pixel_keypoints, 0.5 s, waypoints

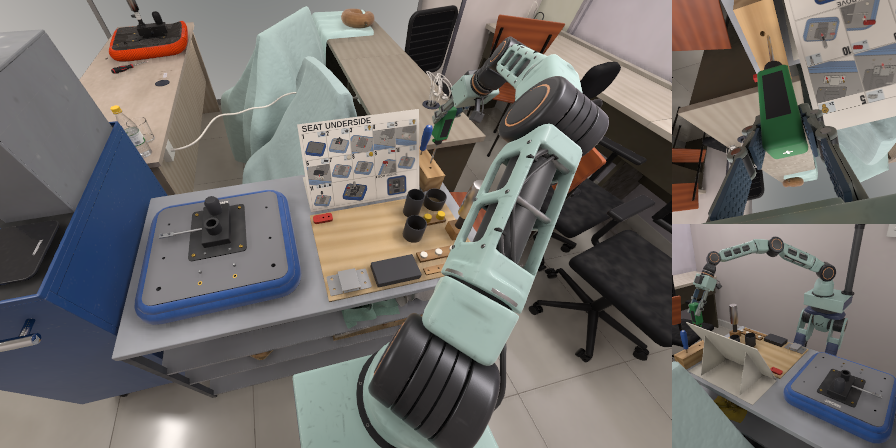R 349 -345 901, -14 7 99, -97 18 -15, 41. Base. Camera 773, 0 -62 -78

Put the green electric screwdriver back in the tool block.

R629316518615341515600345517 B500500500
